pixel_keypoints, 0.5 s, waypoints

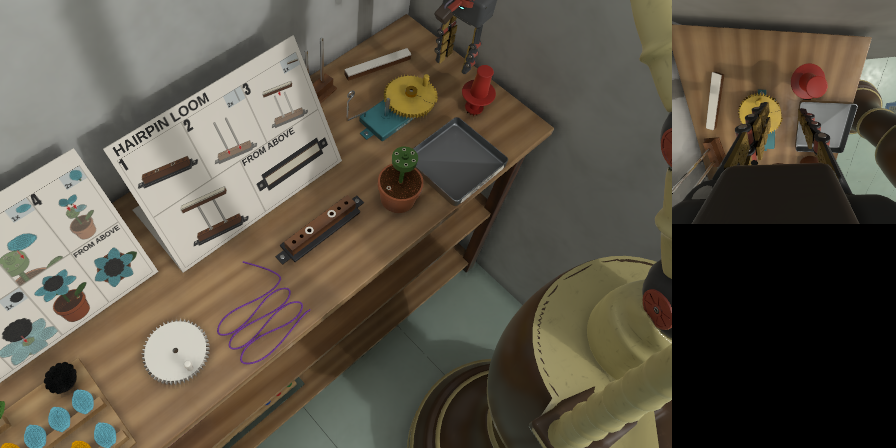R 255 -353 1319, 0 49 87, 72 60 -34, 46. Base. Camera 1145, 1 -49 -87

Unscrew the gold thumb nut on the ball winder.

R603198524595246526593279519 B500500500
